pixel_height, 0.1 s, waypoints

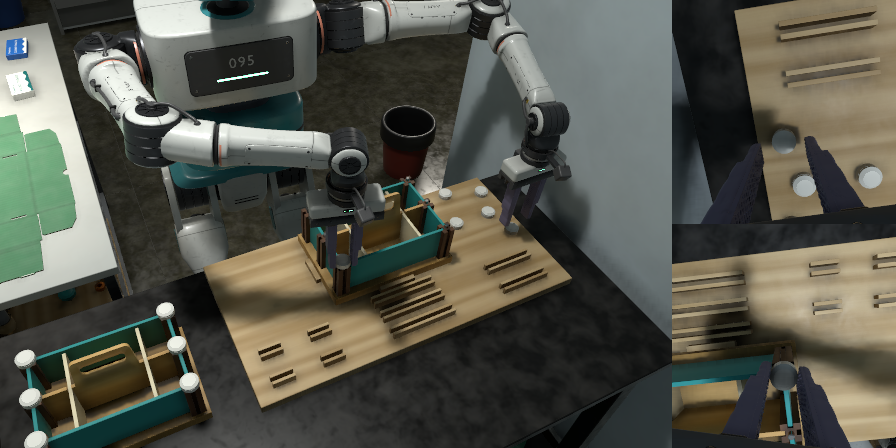R 33 849 724, 0 100 0, -98 0 -18, 30. L 421 918 916, 0 100 0, -90 0 -43, 48. Base. Camera 986, 2 72 69, 100 -2 0

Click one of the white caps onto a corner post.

R342260129500500500490 L515214069500500500500 B500500500
